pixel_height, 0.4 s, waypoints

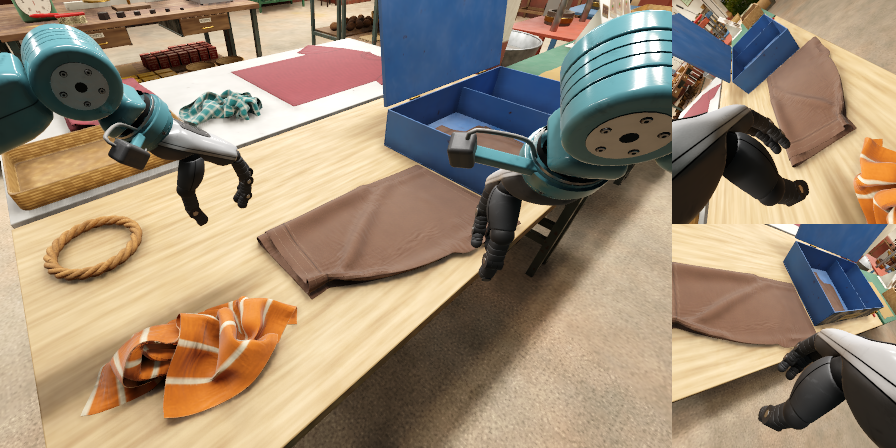R 178 289 268, -9 98 -20, 29 22 93, 49, tips 15 15 125, 21 80 126, 4 79 125. L -167 301 369, -4 100 -6, -68 -8 -73, 49, tips 15 -17 124, 21 -79 125, 4 -82 125. Base. Head 0 42. Camera 481, 0 67 74, 100 0 0

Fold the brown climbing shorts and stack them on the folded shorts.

R430246182510504503495t500502500i500496500m500498499 L224205166501504496502t500503500i501499500m500503500 B500500500 E500501
